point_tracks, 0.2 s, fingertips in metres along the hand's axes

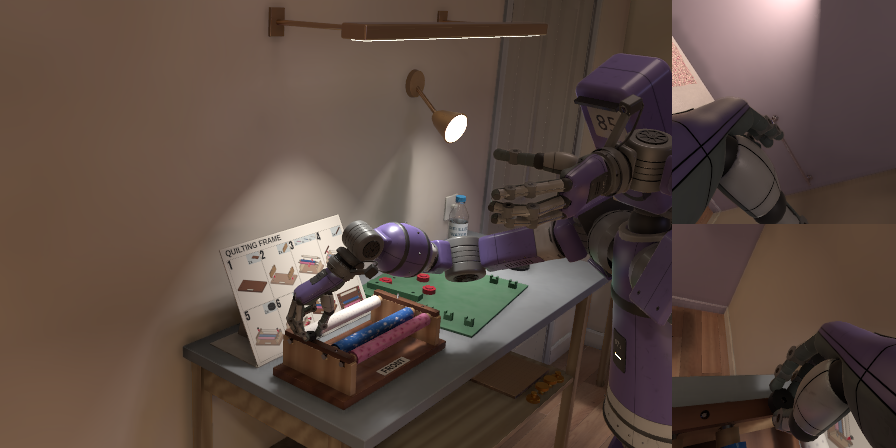R -51 229 1532, -4 95 30, -97 3 -24, 15, tips 10 33 123, 25 61 125, 5 64 125, -10 43 56. L 214 -62 939, -98 -10 18, 20 -54 82, 96, tips 15 12 123, 21 -106 124, 4 -106 125, -13 -107 122. Base. Camera 805, 4 -95 -30
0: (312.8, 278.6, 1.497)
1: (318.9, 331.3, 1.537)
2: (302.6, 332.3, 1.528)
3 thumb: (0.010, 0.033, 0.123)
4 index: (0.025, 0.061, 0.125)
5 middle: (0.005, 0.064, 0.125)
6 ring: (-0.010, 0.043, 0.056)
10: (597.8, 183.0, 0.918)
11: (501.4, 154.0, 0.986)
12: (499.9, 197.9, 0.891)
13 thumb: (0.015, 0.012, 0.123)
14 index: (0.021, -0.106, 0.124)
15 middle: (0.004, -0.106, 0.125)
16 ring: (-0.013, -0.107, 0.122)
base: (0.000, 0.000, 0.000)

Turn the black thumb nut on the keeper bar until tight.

0: (312.8, 278.7, 1.497)
1: (315.5, 331.5, 1.535)
2: (306.2, 332.1, 1.530)
3 thumb: (0.024, 0.060, 0.112)
4 index: (0.022, 0.048, 0.120)
5 middle: (0.005, 0.051, 0.119)
6 ring: (-0.011, 0.042, 0.056)
10: (597.6, 182.7, 0.918)
11: (501.2, 153.8, 0.986)
12: (499.8, 197.6, 0.892)
